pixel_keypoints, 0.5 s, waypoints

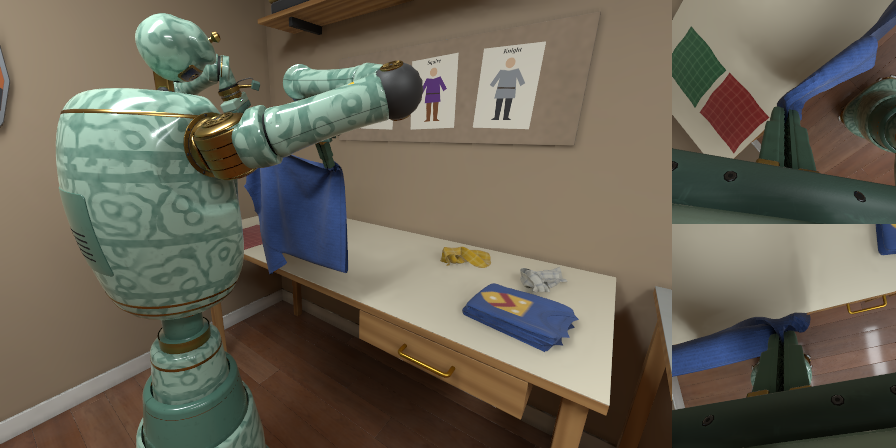R -20 -167 875, 29 78 56, 74 19 -64, 3. L -291 -305 1079, 29 78 56, -12 61 -78, 3. Base. Camera 1320, -1 -96 -29

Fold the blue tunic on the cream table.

R481375525491435516495435522 L400335520414388520415385513 B500500500
